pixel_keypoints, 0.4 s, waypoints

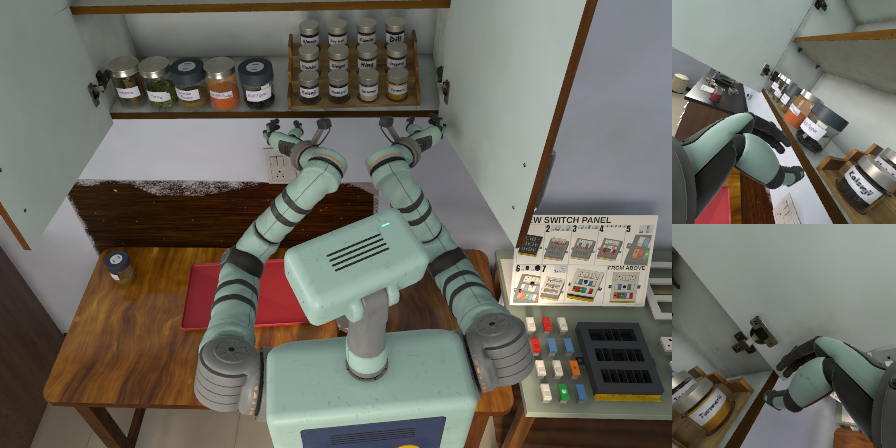R 189 -229 1259, -6 -60 80, 100 -6 3, 30, tips 13 18 104, 18 61 105, 4 61 105. L -110 -220 1266, 6 -60 80, 100 0 -7, 30, tips 13 -18 104, 18 -61 105, 3 -61 105. Base. Camera 2267, -4 -69 -73

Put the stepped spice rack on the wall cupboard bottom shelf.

R595383498571345498597342499t500500500i500499500m499501500 L443390500462350500437350500t500500500i500500500m500501500 B501500500
